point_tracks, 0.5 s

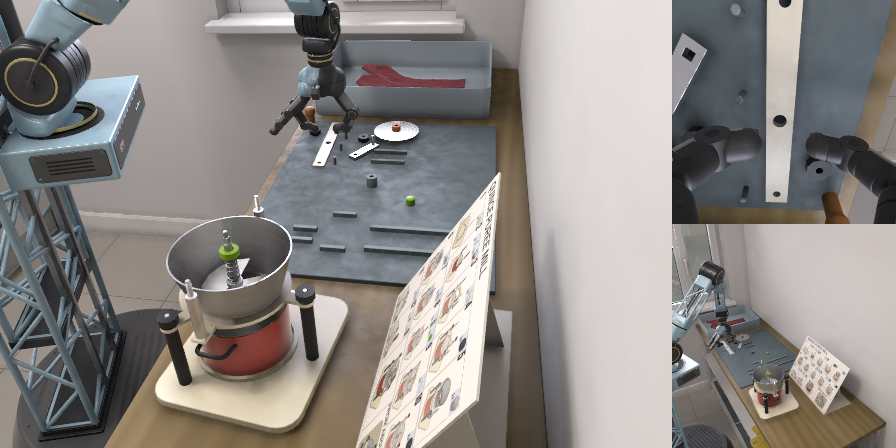R -25 -232 1531, 6 82 57, -98 -6 20, 35, tips 0 -31 158, 30 125 157, 0 28 160, -30 124 157. Base. Camera 711, -7 -83 -56
0: (321.4, 84.7, 1.463)
1: (335.8, 130.5, 1.525)
2: (314.2, 129.8, 1.536)
3: (0.000, -0.031, 0.158)
4: (0.030, 0.125, 0.157)
5: (0.000, 0.028, 0.160)
6: (-0.030, 0.124, 0.157)
base: (0.000, 0.000, 0.000)

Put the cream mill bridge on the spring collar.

0: (322.3, 92.2, 1.473)
1: (336.7, 137.5, 1.535)
2: (315.5, 136.9, 1.546)
3: (0.000, -0.029, 0.158)
4: (0.030, 0.124, 0.158)
5: (0.000, 0.027, 0.160)
6: (-0.030, 0.124, 0.158)
